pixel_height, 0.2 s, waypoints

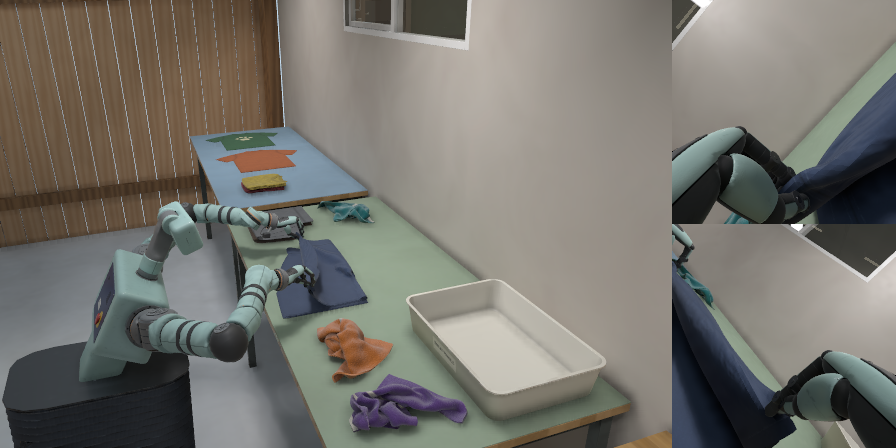R -113 841 1530, 43 82 39, 60 -58 55, 0, tips 10 46 102, 18 36 103, 0 48 107. L -154 864 1972, 53 83 18, -78 56 -27, 2, tips 14 -23 104, 18 -38 104, 3 -36 104. Base. Camera 939, -1 38 92, 100 3 0

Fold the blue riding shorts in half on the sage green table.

R298292073501495500500t506525485i498484491m504486492 L298237062501501498498t502470487i497518489m501508494 B500500500
